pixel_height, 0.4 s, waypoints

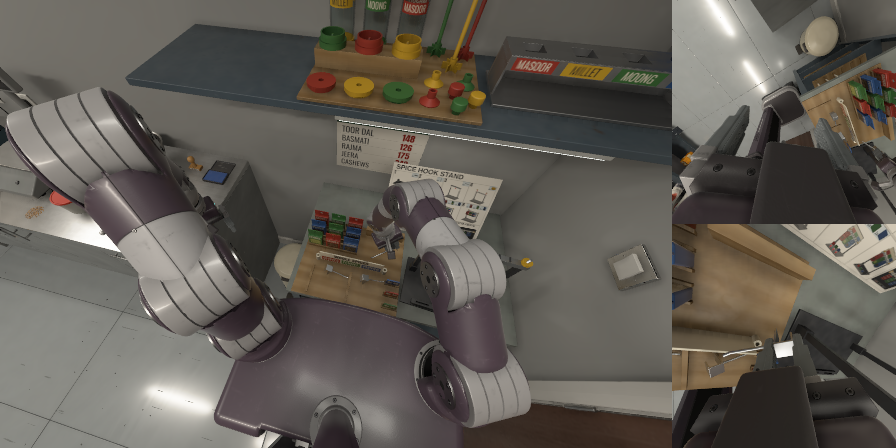R 214 838 425, 36 93 5, 88 -36 30, 26. L -335 591 332, 0 100 0, 81 0 59, 94. Base. Camera 982, 0 85 53, 100 0 0

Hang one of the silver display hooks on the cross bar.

R418265223479461514474 L213235391500500500500 B500500500
